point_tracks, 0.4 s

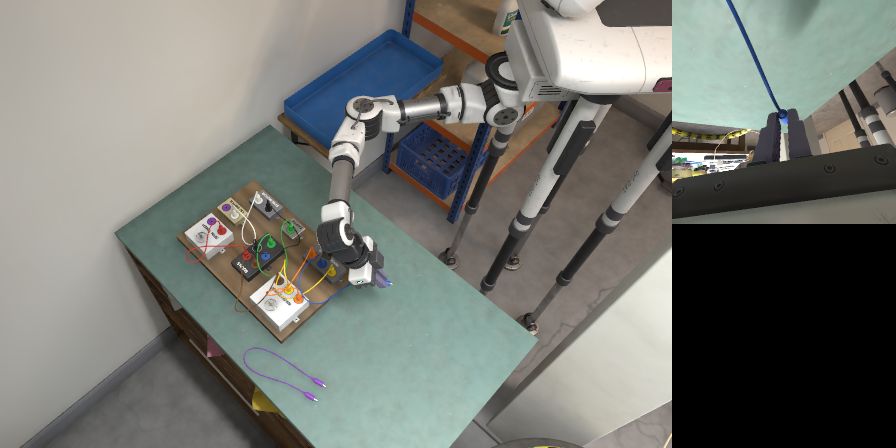R 112 137 1363, 51 50 70, 9 -84 54, 10. Base. Camera 1385, 2 -54 -84
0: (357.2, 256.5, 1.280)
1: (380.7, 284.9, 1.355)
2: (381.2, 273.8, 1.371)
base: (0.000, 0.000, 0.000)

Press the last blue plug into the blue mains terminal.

0: (342.4, 232.0, 1.255)
1: (347.1, 262.2, 1.348)
2: (347.7, 255.0, 1.359)
